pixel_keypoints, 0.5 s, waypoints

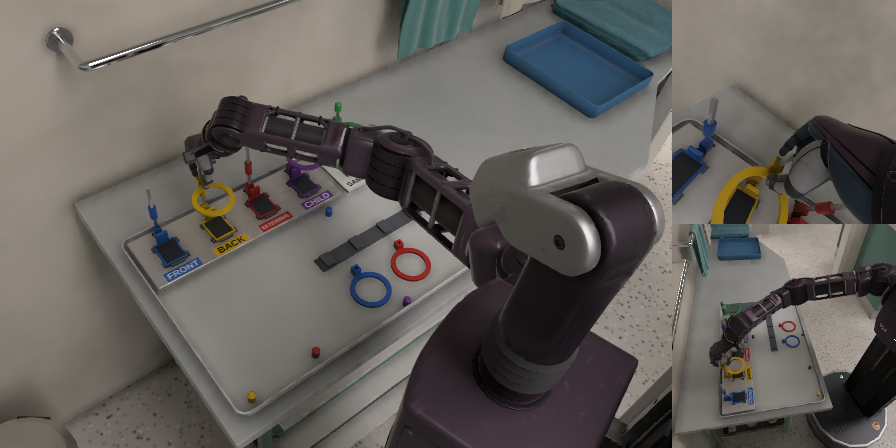R -245 -85 1117, -12 72 68, -60 -60 53, 15, tips 13 20 104, 13 59 105, 5 36 62, -8 34 55, -18 33 49. Base. Camera 1684, 7 -65 -76

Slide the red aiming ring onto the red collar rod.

R361329482367421484359407482t500500500i500500500m500500499r500500501l501500501 B500500500
